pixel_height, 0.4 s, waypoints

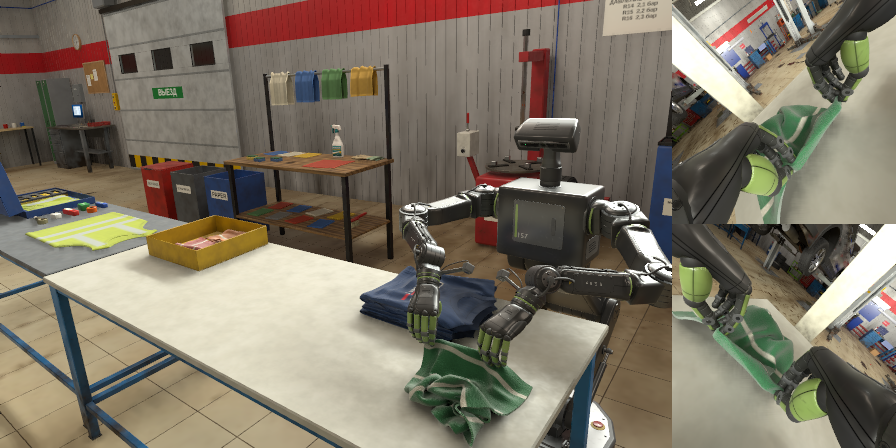R 202 662 1125, -1 98 -18, -32 -18 -93, 0, tips 16 42 122, 17 58 125, 4 54 124, -12 50 122, -28 52 109. L 325 667 1034, -17 98 -4, 86 17 48, 0, tips 16 -44 122, 28 -54 125, 4 -55 125, -12 -49 121, -27 -51 109. Base. Camera 729, -2 29 96, 100 6 0

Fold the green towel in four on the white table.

R422339055500500500500t504529484i502479491m501492496r500500500 L479357051500498500500t504471484i492517492m501511495r500500500l500500500 B500500500
